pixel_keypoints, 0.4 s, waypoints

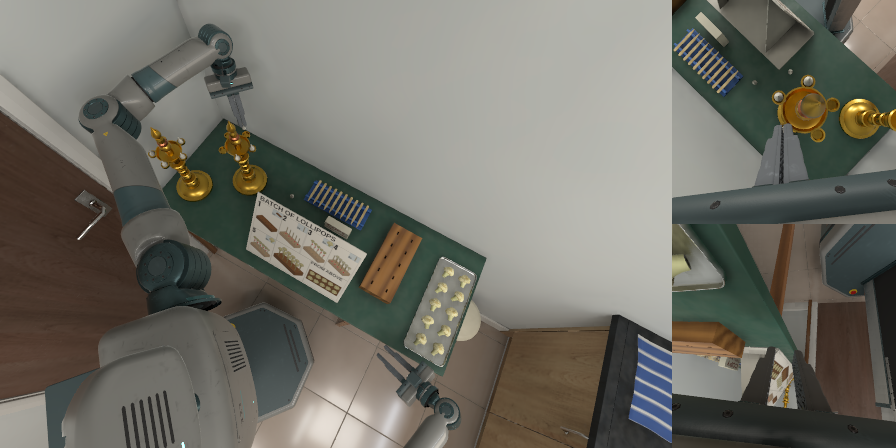R 167 449 1073, -61 -39 69, -73 62 -29, 26. L -319 -345 1043, 2 56 83, -92 34 -21, 2. Base. Camera 1227, 9 -34 -94

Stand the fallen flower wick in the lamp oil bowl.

R573729500 L395299503404348504408346502 B500500500
